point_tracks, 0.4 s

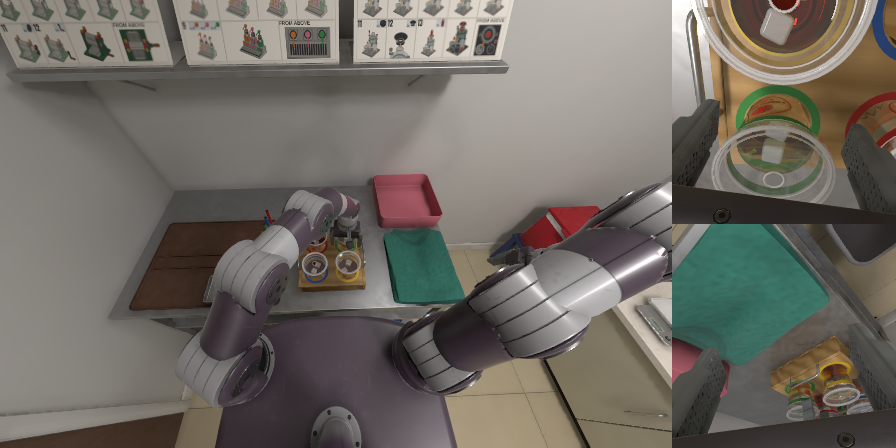R 457 151 657, -32 41 86, -49 70 -52, 94. L 39 73 905, 0 57 82, -100 -7 5, 94. Base. Camera 928, 0 -59 -81
0: (535.0, 264.2, 0.554)
1: (493.2, 259.2, 0.686)
2: (488.0, 291.1, 0.627)
10: (345.8, 224.4, 0.806)
11: (330.7, 240.1, 0.908)
12: (358.8, 242.3, 0.902)
base: (0.000, 0.000, 0.000)

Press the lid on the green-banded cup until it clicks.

0: (535.1, 264.3, 0.554)
1: (493.2, 259.3, 0.686)
2: (488.1, 291.2, 0.627)
10: (346.4, 217.3, 0.799)
11: (331.0, 234.1, 0.900)
12: (359.4, 236.3, 0.894)
